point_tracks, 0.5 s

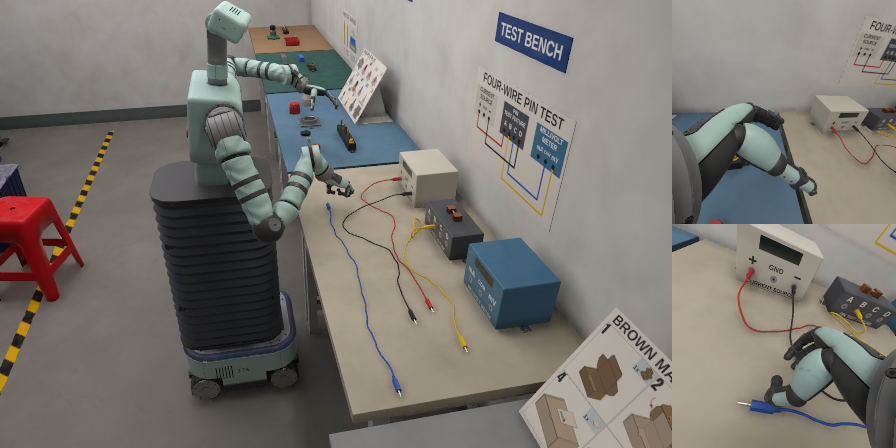R 12 -98 1769, -4 60 80, 98 18 -8, 17, tips 14 19 91, 14 60 92, 6 36 62. L -46 -459 2003, 27 91 -31, -94 18 -28, 81, tips 13 10 103, 18 -89 104, 3 -90 105. Base. Camera 1709, -1 -85 -52
0: (340.2, 171.1, 1.673)
1: (333.2, 193.8, 1.770)
2: (343.6, 195.6, 1.767)
3: (0.014, 0.019, 0.091)
4: (0.014, 0.060, 0.092)
5: (0.006, 0.036, 0.062)
10: (315.4, 80.8, 2.041)
11: (311.0, 107.5, 1.989)
12: (335.3, 104.5, 2.018)
13: (0.013, 0.010, 0.103)
14: (0.018, -0.089, 0.104)
15: (0.003, -0.090, 0.105)
base: (0.000, 0.000, 0.000)

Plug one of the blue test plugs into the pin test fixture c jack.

0: (330.1, 178.7, 1.671)
1: (322.4, 203.8, 1.759)
2: (332.8, 203.3, 1.764)
5: (0.006, 0.037, 0.062)
10: (315.3, 80.8, 2.041)
11: (311.0, 107.5, 1.989)
12: (335.3, 104.5, 2.018)
15: (0.003, -0.089, 0.105)
